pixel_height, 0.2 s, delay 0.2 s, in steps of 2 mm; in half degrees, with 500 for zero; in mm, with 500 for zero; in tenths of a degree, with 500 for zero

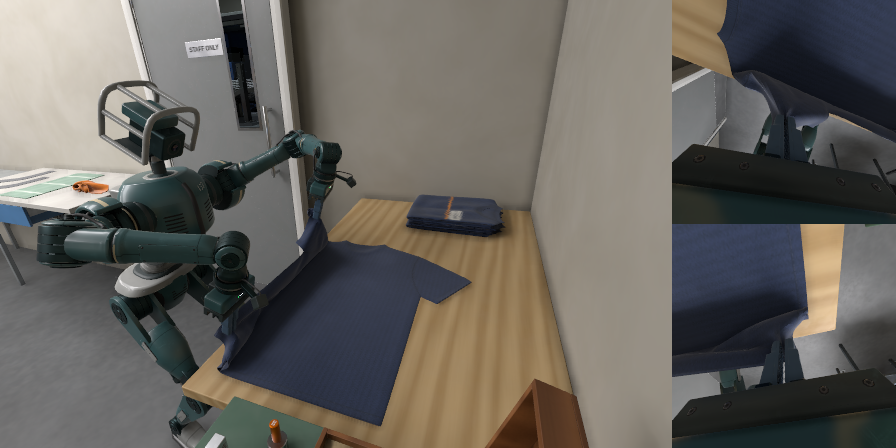R -270 509 616, -24 97 10, -38 0 -93, 5. L -86 418 1028, -25 96 13, -25 6 -97, 3. Base. Camera 1402, -2 40 91, 100 6 0

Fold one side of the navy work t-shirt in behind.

R218321447501501500501 L309212493500501500497 B527494506
